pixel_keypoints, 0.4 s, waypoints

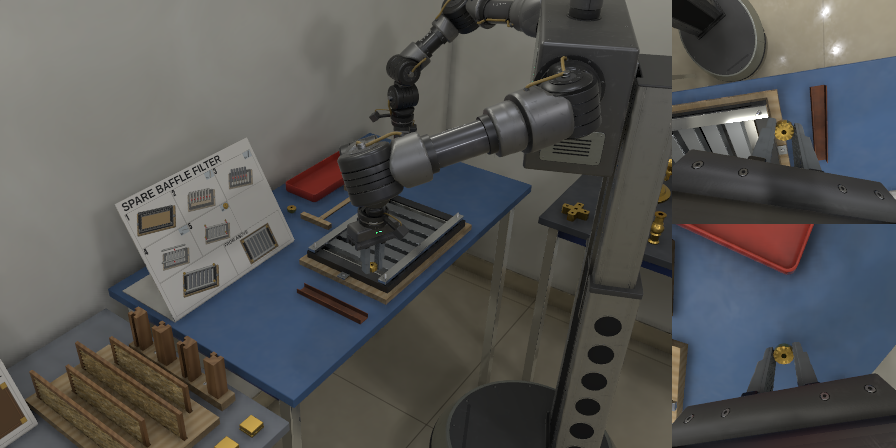R 198 -199 2243, 1 84 54, 6 -54 84, 24. L 84 96 1685, 1 84 54, -87 28 -42, 23. Base. Camera 1949, -1 -84 -54

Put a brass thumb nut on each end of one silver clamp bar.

R575338461576396466573391457 L550498521545563523552560517
